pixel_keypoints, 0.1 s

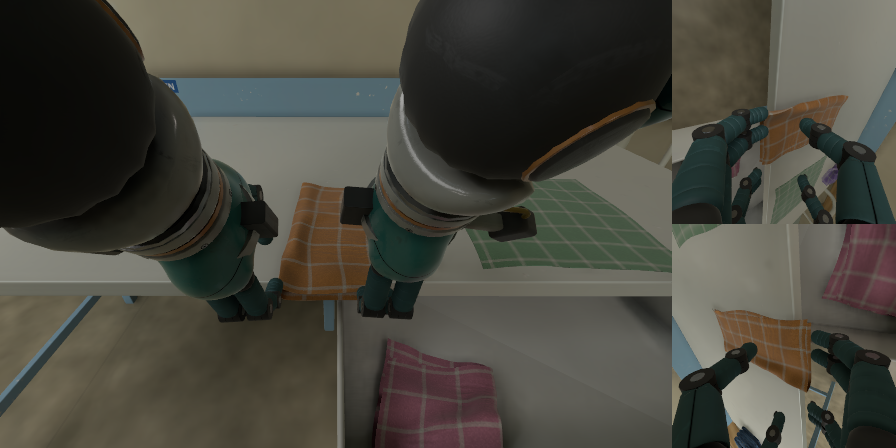R 43 33 315, -6 36 93, -6 93 -36, 60, tips 0 -39 146, 12 38 146, -12 38 146. L -73 36 304, 7 30 95, -5 -95 31, 34, tips 0 26 146, 12 -25 147, -12 -25 147. Base. Head 0 34. Camera 1059, 0 -83 -56

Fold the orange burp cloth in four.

R575526480541514484540617513t500505499i500495500m500495500 L387523514437519511437606514t500500500i500500500m500500500 B500500500 E500499
